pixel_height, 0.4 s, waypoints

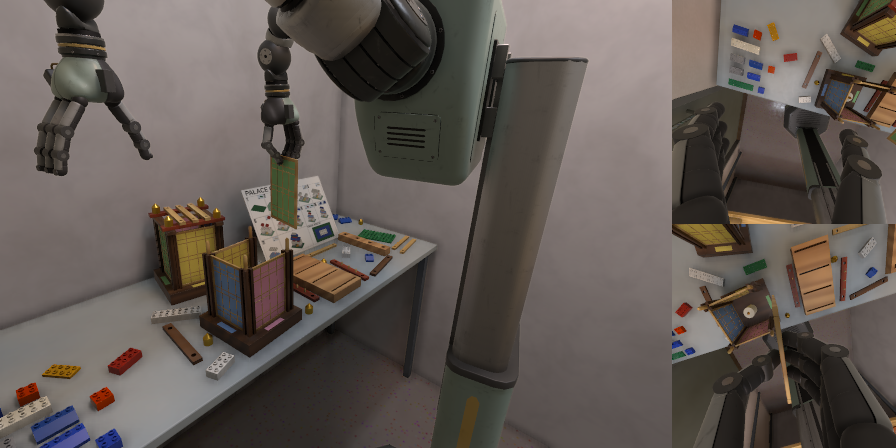R -129 151 888, 7 100 4, 78 -8 62, 0, tips 0 -11 145, 23 5 146, 0 7 146, -23 8 146. L -379 107 571, -1 100 1, 46 0 89, 126, tips 0 76 145, 23 -74 147, 0 -74 147, -23 -74 147. Base. Camera 604, 1 34 94, 100 -4 0

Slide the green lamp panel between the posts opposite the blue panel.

R262157455500478500499t500512495i500493496m500494497r500494497 L102155497499500499500 B500500500
